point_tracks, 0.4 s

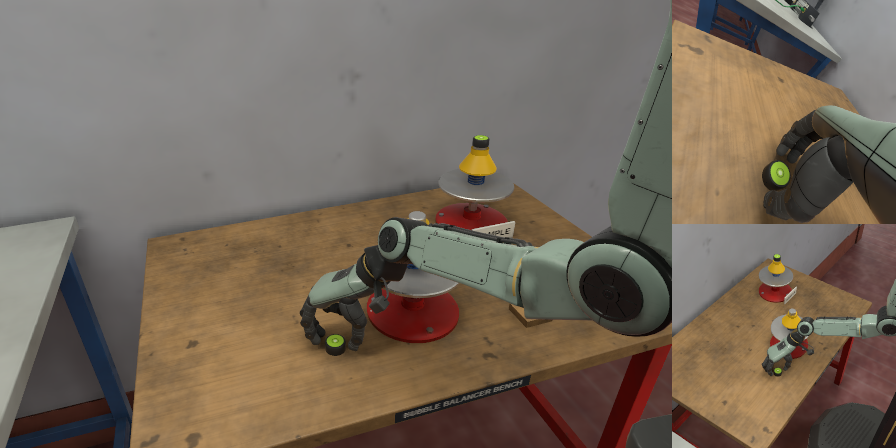R -1 214 903, 4 86 50, -92 -16 35, 52, tips 20 20 149, 31 92 150, 8 92 150, -13 48 79. Base. Camera 669, -4 -86 -51
0: (331.5, 286.0, 0.843)
1: (352.2, 341.4, 0.891)
2: (316.8, 331.9, 0.916)
3: (0.020, 0.020, 0.149)
4: (0.031, 0.092, 0.150)
5: (0.008, 0.092, 0.150)
6: (-0.013, 0.048, 0.079)
base: (0.000, 0.000, 0.000)

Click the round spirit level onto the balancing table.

0: (331.7, 289.7, 0.846)
1: (351.9, 344.7, 0.894)
2: (317.1, 335.1, 0.919)
3: (0.020, 0.021, 0.149)
4: (0.031, 0.091, 0.150)
6: (-0.013, 0.048, 0.080)
